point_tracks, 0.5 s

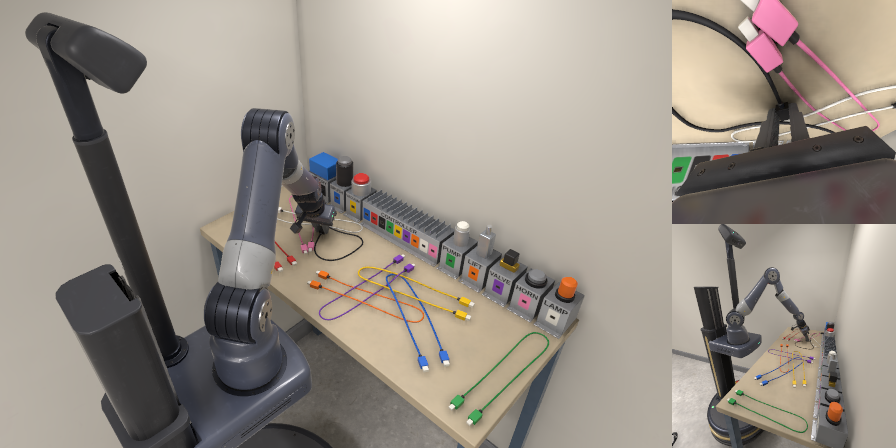R -43 14 1514, 17 49 86, -94 -18 29, 17. Base. Camera 939, -3 -80 -60
0: (313.1, 207.8, 1.411)
1: (326.7, 228.7, 1.508)
2: (315.6, 226.5, 1.519)
base: (0.000, 0.000, 0.000)

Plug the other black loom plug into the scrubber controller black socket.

0: (312.9, 204.2, 1.396)
1: (323.4, 227.0, 1.493)
2: (317.4, 225.9, 1.499)
